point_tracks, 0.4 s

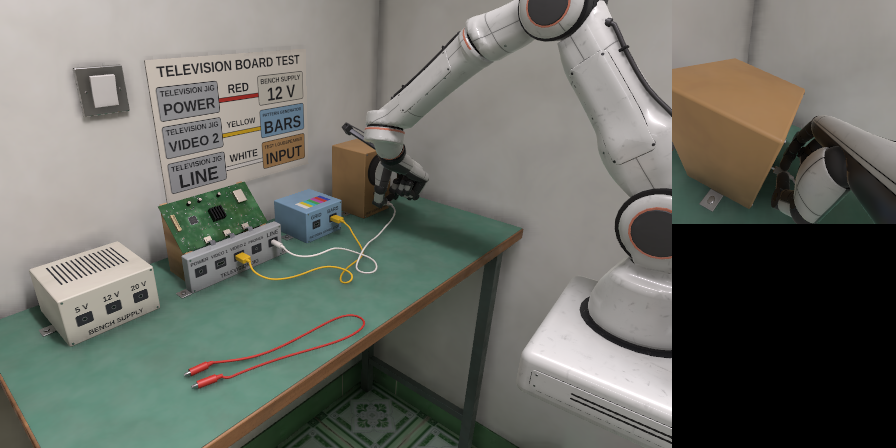R 135 -51 1267, -19 81 56, 69 -30 66, 0, tips 25 53 154, 27 78 157, 9 64 89, -15 61 79, -31 59 72. Base. Camera 508, 0 -91 -41
0: (397.1, 164.6, 1.200)
1: (383.0, 204.8, 1.260)
2: (387.6, 202.8, 1.274)
3: (0.025, 0.053, 0.154)
4: (0.027, 0.078, 0.157)
5: (0.009, 0.064, 0.089)
6: (-0.015, 0.061, 0.079)
7: (-0.031, 0.059, 0.072)
base: (0.000, 0.000, 0.000)

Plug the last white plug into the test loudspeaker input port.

0: (393.3, 163.2, 1.205)
1: (379.5, 203.3, 1.266)
2: (384.1, 201.3, 1.279)
3: (0.027, 0.070, 0.146)
4: (0.030, 0.061, 0.147)
6: (-0.015, 0.061, 0.080)
